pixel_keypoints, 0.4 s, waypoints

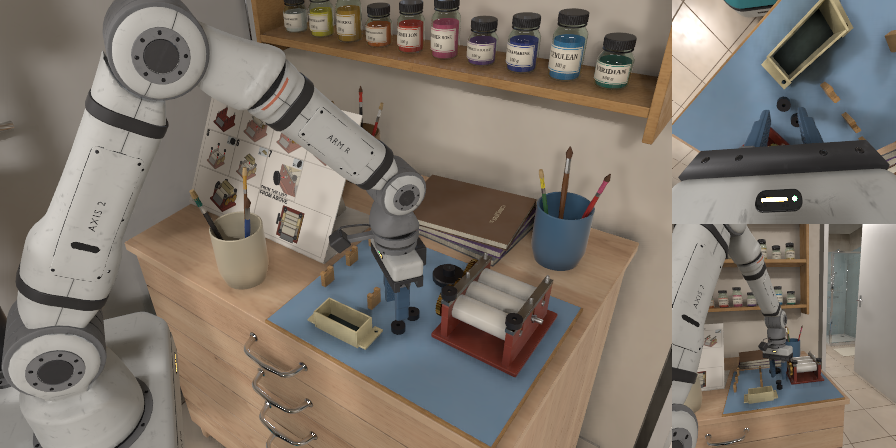R 99 129 943, 7 82 56, -27 -53 81, 37. Camera 722, -7 -82 -57

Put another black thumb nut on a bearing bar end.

R560565530567665530555631528
